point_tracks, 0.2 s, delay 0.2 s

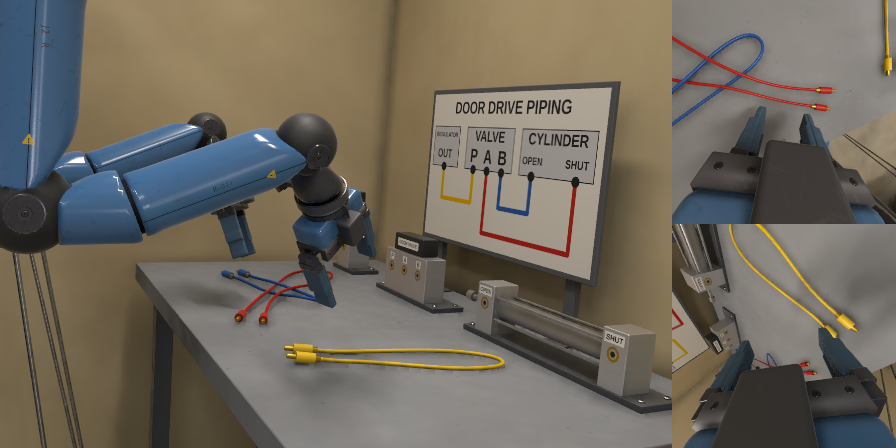R 14 68 999, 23 74 64, -56 63 -53, 94. L -168 47 1282, 31 95 -4, -11 -1 -99, 50. Base. Camera 321, 7 -99 -13
0: (325.2, 207.1, 0.922)
1: (366.9, 244.7, 1.029)
2: (322.1, 299.0, 0.968)
10: (222.0, 185.9, 1.287)
11: (237.2, 249.5, 1.248)
12: (246.3, 248.3, 1.317)
base: (0.000, 0.000, 0.000)

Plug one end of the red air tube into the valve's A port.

0: (325.1, 207.1, 0.922)
1: (366.9, 244.7, 1.029)
2: (322.0, 299.0, 0.968)
10: (237.6, 191.6, 1.276)
11: (241.5, 254.5, 1.225)
12: (265.2, 253.9, 1.265)
